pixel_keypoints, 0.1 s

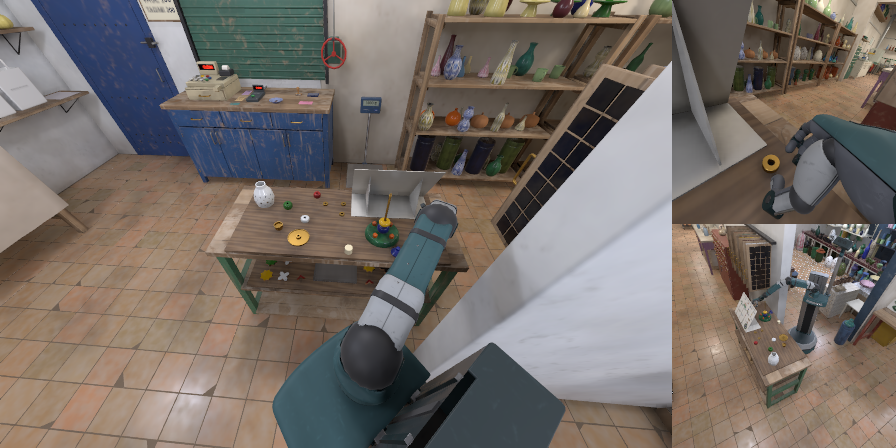R 470 -5 1119, -19 27 94, 92 -27 27, 24, tips 16 20 106, 16 74 108, 6 44 74. Base. Head -37 46. Camera 854, 0 -69 -72

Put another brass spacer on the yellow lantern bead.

R609488507589501505598496508t500499500i500501500m500500500 B500500500
